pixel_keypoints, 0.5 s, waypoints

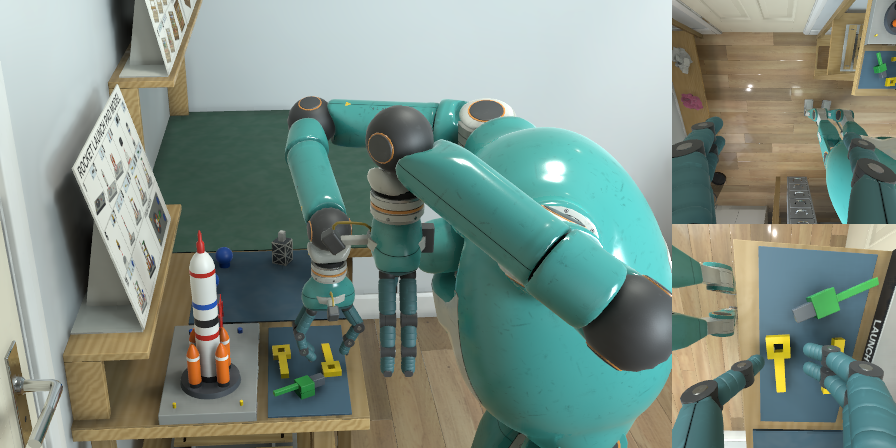R -15 219 1565, -2 90 44, -99 6 -16, 42, tips 0 -30 145, 12 29 147, -12 29 147. L 67 121 1048, 0 90 44, -1 -44 90, 126, tips 0 75 145, 12 -74 147, -12 -74 147. Base. Camera 941, 0 -90 -44

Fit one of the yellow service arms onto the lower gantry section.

R496604502513689502475693502t500499500i500500500m500500500 L559516500 B500500500
